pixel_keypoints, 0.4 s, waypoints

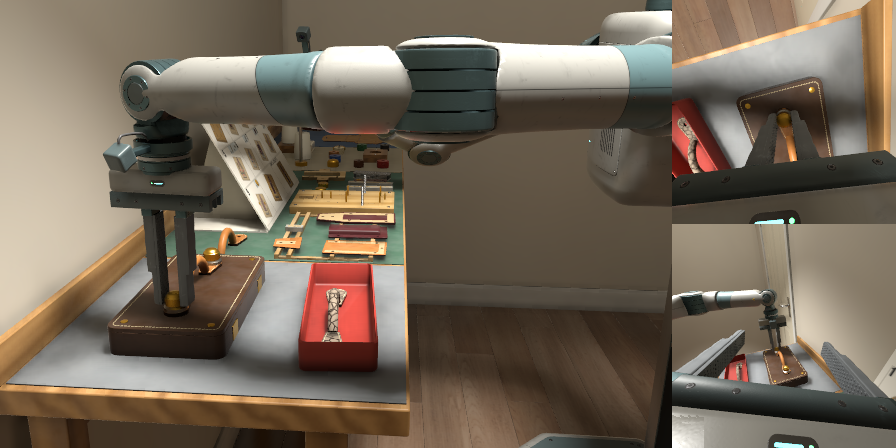R -122 -237 1180, -35 34 -87, -90 14 41, 128. L -209 90 853, 0 96 29, -98 -6 18, 23. Base. Camera 398, 0 -96 -29

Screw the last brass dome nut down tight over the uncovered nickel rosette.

R458286500 L332468500338594513339608488 B501500500
